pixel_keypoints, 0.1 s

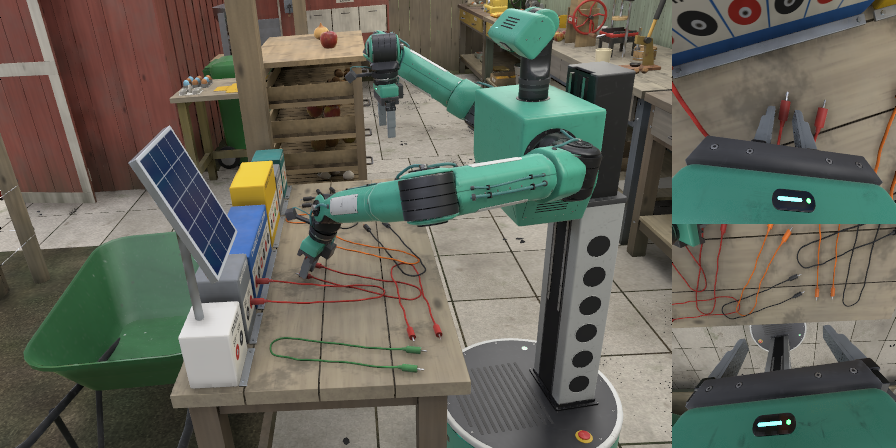R 139 -266 1531, 8 90 44, -12 -43 90, 110. L -76 121 1472, -31 76 58, 46 -41 79, 26. Base. Camera 1610, -8 -90 -44

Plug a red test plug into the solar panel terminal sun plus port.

R548288500555364500545345500 L483521505474566505465578505 B500500500
